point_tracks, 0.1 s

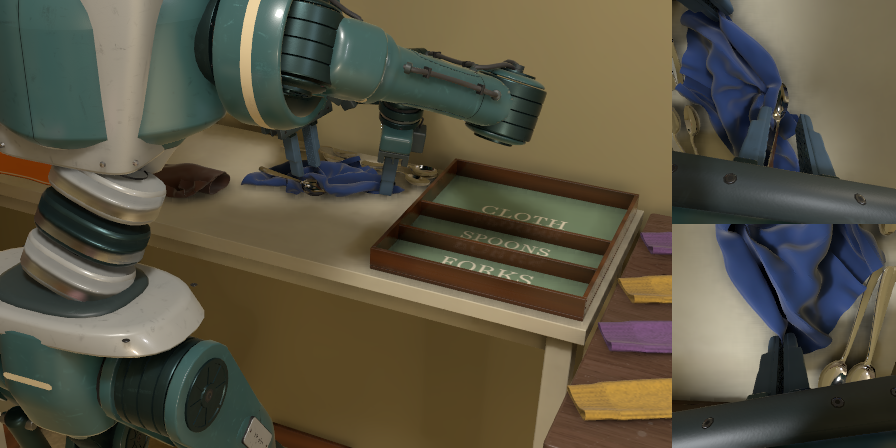R 81 -62 1633, -13 81 57, 10 -56 82, 3. L -49 -96 1606, 14 84 52, -69 46 -56, 26. Base. Camera 719, 1 -89 -46
0: (398.0, 119.8, 1.564)
1: (385.2, 188.3, 1.623)
2: (386.0, 180.8, 1.642)
10: (291.8, 93.6, 1.543)
11: (293.8, 168.8, 1.593)
12: (314.4, 156.2, 1.619)
base: (0.000, 0.000, 0.000)

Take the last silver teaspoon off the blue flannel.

0: (398.0, 119.9, 1.564)
1: (385.3, 188.0, 1.624)
2: (386.0, 181.4, 1.641)
10: (289.4, 93.9, 1.547)
11: (292.2, 168.1, 1.599)
12: (310.8, 156.5, 1.623)
